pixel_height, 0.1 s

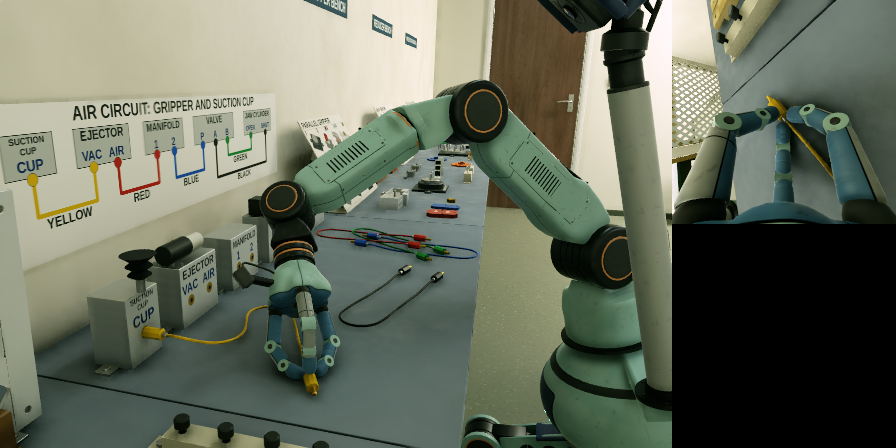R -36 356 612, 15 65 -74, -15 76 63, 11, tips 0 -15 145, 11 6 144, -11 5 144. Base. Camera 371, 0 26 97, 100 0 0

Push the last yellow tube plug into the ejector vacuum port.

R307366016500500500520t500492501i509506502m490507502 B500500500
